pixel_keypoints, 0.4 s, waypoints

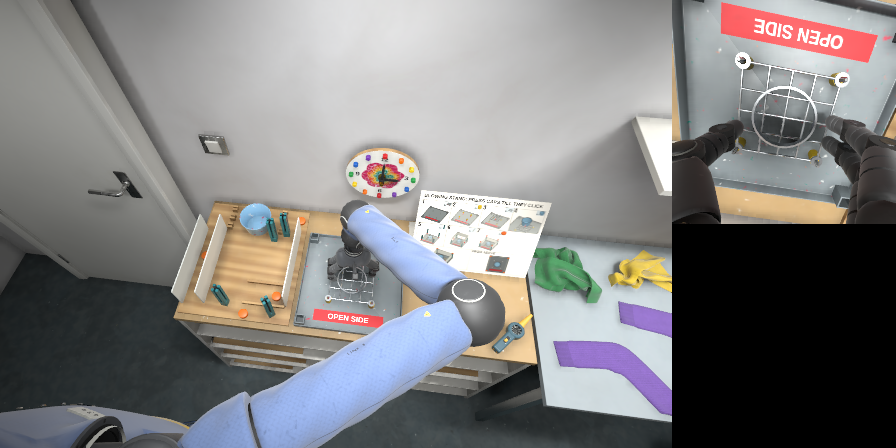R 56 170 1346, 1 52 85, -100 0 2, 107, tips 0 -65 177, 15 64 178, -15 64 178. Base. Camera 1312, 0 -53 -85

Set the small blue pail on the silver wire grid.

R498518473521545474476545475t500488500i500511500m500511500 B500500500
